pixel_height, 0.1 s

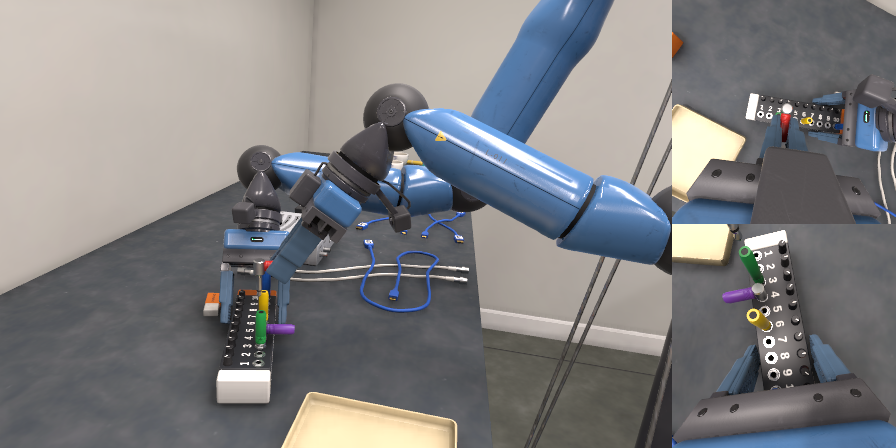R -97 348 652, 4 86 -51, -100 0 -8, 70. L -52 234 568, -56 83 -5, -8 1 100, 12. Camera 375, 2 30 96, 100 -6 0

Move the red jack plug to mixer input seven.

R254310029496500499500 L281258142500500500488
